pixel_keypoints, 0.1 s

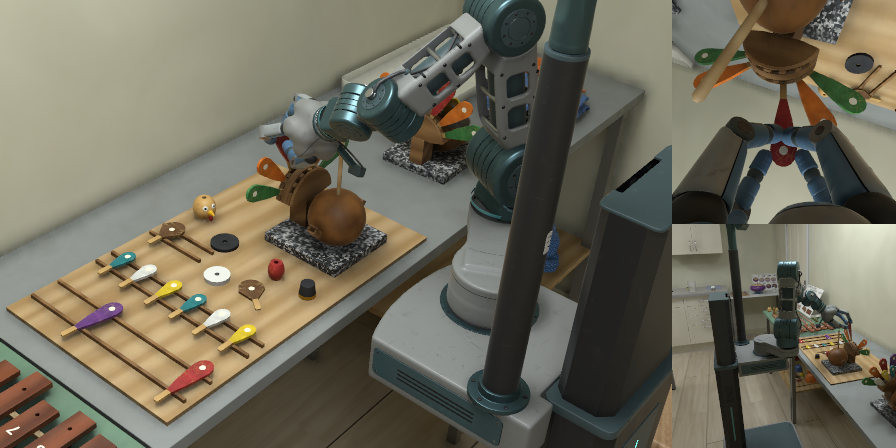R -83 -149 1786, -44 9 89, -90 -6 -43, 26, tips 0 -13 157, 9 0 156, 0 32 157, -33 0 157. Base. Camera 1114, 6 -83 -56

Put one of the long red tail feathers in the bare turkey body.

R482359502462378500446375504t500502500i498500499m500497499r504500499
